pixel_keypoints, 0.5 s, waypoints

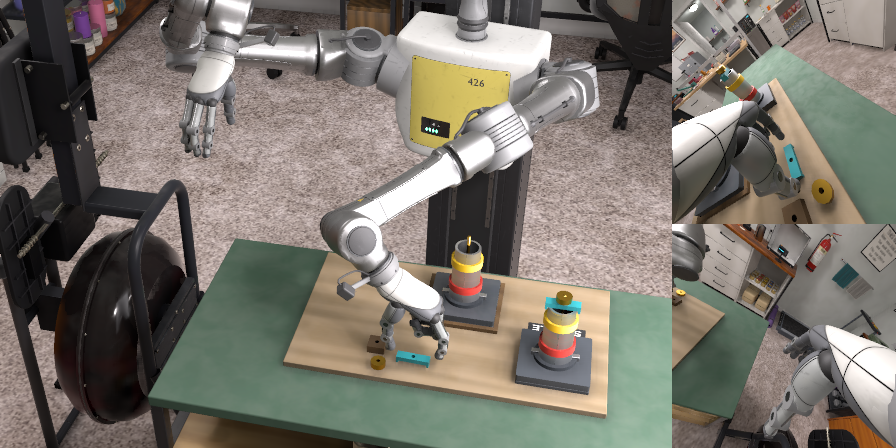R -218 -167 1813, 1 82 58, -40 53 -74, 104, tips 9 -10 133, 25 112 135, 7 113 135, -11 113 131. L 133 210 1649, 1 82 58, -97 -12 20, 45, tips 12 -9 134, 16 -92 135, 7 -47 80, -11 -43 71. Base. Camera 2029, -1 -82 -58

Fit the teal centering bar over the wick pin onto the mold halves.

R377277500398342500366388500t500500500i500500500 L580613506562691505592698506t502493500i500511500m499500499r500500499 B500500500
